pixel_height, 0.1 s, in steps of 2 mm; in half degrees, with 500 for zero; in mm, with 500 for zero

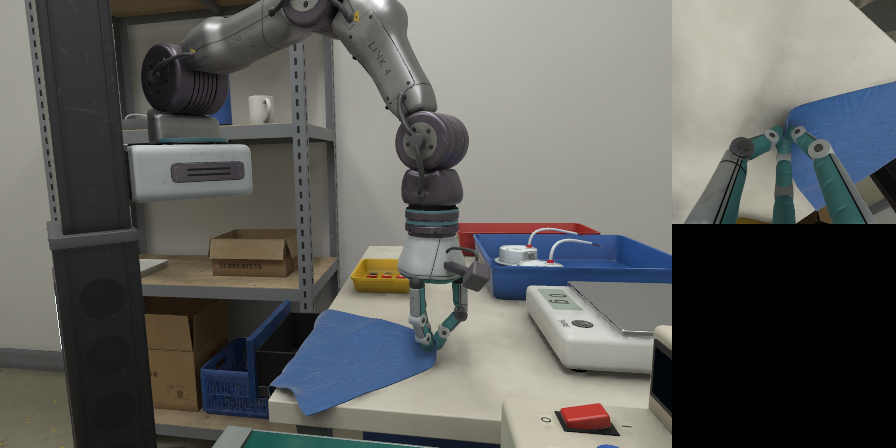R 106 212 501, -1 100 1, -98 -1 20, 0, tips 0 -6 124, 4 2 125, -3 2 123. Camera 987, 0 14 99, 100 3 0

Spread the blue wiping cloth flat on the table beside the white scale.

R457338387500500499552t500531474i465479456m533481459
